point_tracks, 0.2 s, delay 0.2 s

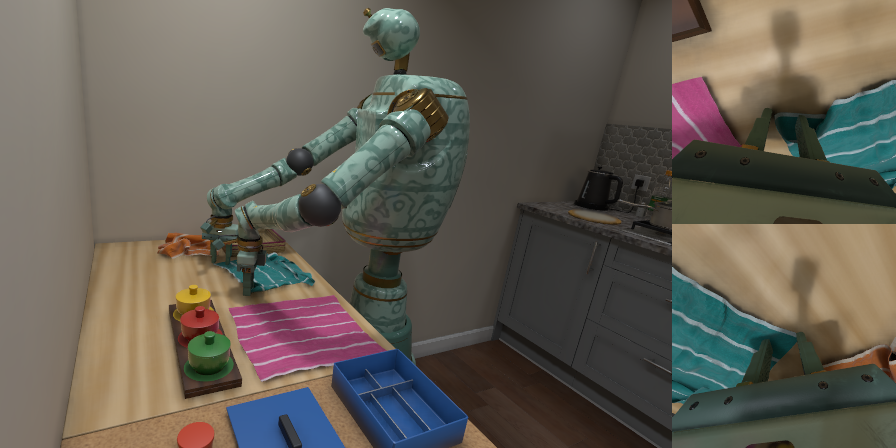R -375 117 1309, -10 95 29, -99 -12 3, 35. L -249 182 1142, -9 95 29, -2 -29 96, 35. Base. Camera 537, 10 -95 -28
0: (220.8, 224.0, 1.275)
1: (228.3, 260.0, 1.309)
2: (211.7, 258.0, 1.310)
10: (248.7, 247.5, 1.108)
11: (249.2, 282.8, 1.168)
12: (245.5, 291.3, 1.116)
base: (0.000, 0.000, 0.000)

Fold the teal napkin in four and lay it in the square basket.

0: (220.4, 225.4, 1.276)
1: (227.9, 261.3, 1.310)
2: (211.4, 259.3, 1.311)
10: (248.8, 249.0, 1.109)
11: (249.3, 284.1, 1.170)
12: (245.6, 292.7, 1.118)
